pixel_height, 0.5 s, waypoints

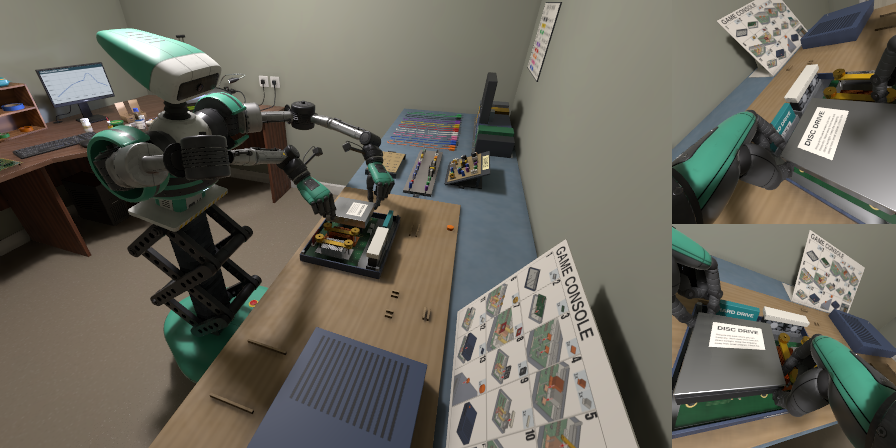R -29 561 894, 26 97 1, 62 -16 -76, 11, tips 12 28 124, 15 63 125, 7 45 62, -10 43 56, -22 41 51. L 118 563 965, -16 96 -21, -47 11 88, 5, tips 12 -34 124, 15 -63 125, 7 -45 62, -10 -43 56, -22 -42 51. Base. Camera 644, -1 55 83, 100 1 0

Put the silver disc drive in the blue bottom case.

R329215078501499499489t505517495i503485495m500500500r500500500l500500500 L370206074499501501495t508486496i502514496m500500500r500500500l501501501 B500500500
